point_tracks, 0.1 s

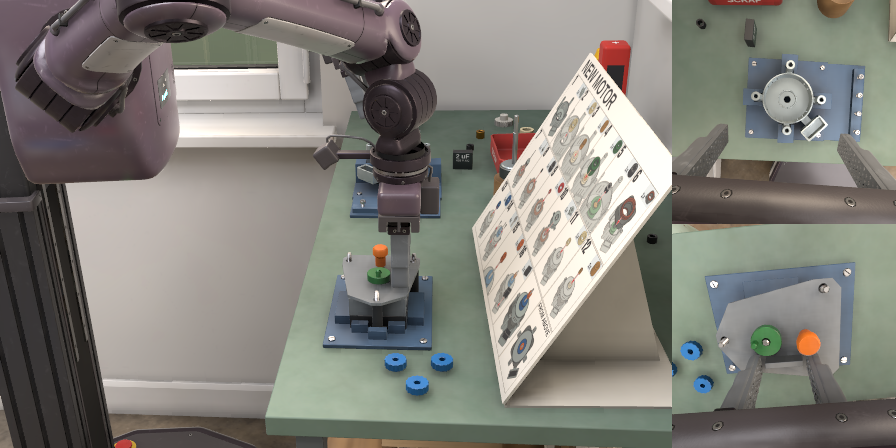R 79 52 1058, 4 90 43, 10 -43 90, 44. L 53 -204 1410, 33 87 37, -14 43 -89, 110. Base. Camera 571, -4 -90 -43
0: (399.5, 174.7, 1.006)
1: (399.0, 278.5, 1.029)
2: (400.9, 253.7, 1.086)
10: (343.0, 27.7, 1.366)
11: (363.2, 110.3, 1.352)
12: (371.4, 86.3, 1.468)
base: (0.000, 0.000, 0.000)

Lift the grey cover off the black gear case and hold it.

0: (398.6, 174.6, 1.007)
1: (399.6, 270.4, 1.047)
2: (400.3, 261.2, 1.068)
10: (343.2, 27.7, 1.366)
11: (363.4, 110.3, 1.352)
12: (371.5, 86.3, 1.468)
